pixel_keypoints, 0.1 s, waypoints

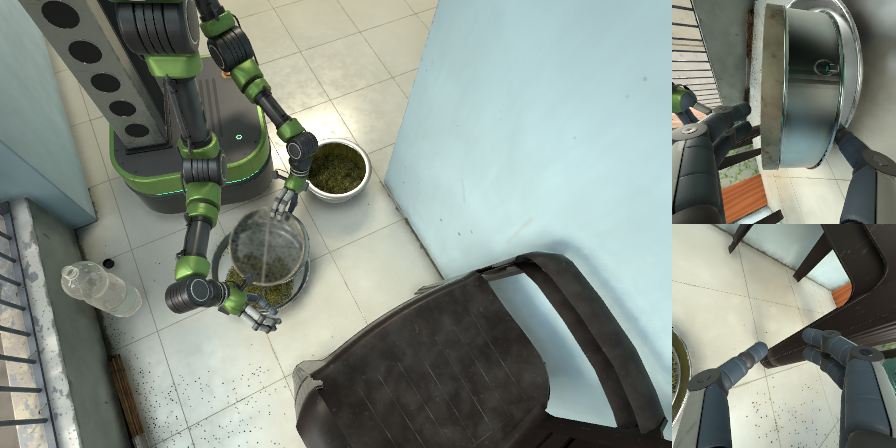R -162 240 1024, 80 49 35, 18 36 -92, 38, tips 0 -27 144, 12 28 146, -12 28 146. L -173 -26 1273, -39 92 6, 21 2 98, 83, tips 0 56 146, 12 -44 147, -12 -44 147. Camera 1290, 4 -41 -91

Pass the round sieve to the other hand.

R400597505443615498441639488t500493502i500504501m500504501 L459433492450487487439484494t500500500i500505500m500505500
